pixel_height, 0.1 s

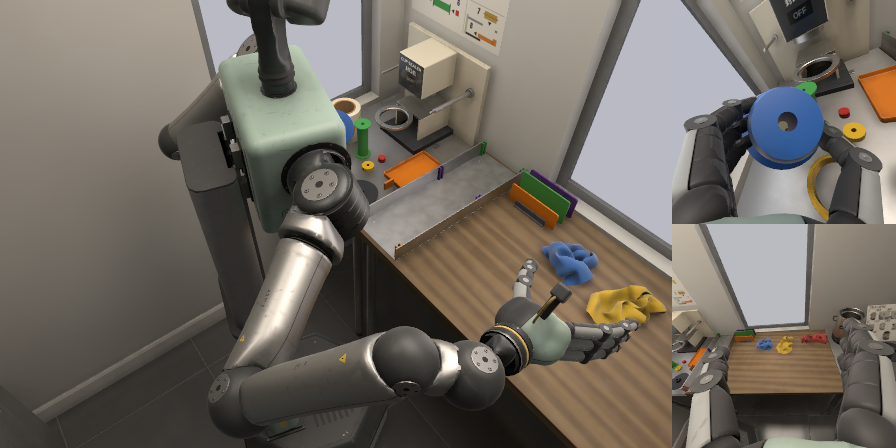R 302 644 413, 75 29 60, 62 3 -79, 126, tips 0 -75 145, 23 74 147, 0 74 147, -23 74 147. L -65 1133 1428, 60 23 77, 60 51 -61, 65, tips 0 43 145, 23 -36 146, 0 -40 147, -23 -36 147. Base. Camera 1317, -3 75 66, 100 4 0

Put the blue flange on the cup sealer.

R572300673 L336126196514513503485t500470493i500515497m500522496r500517497 B500500500
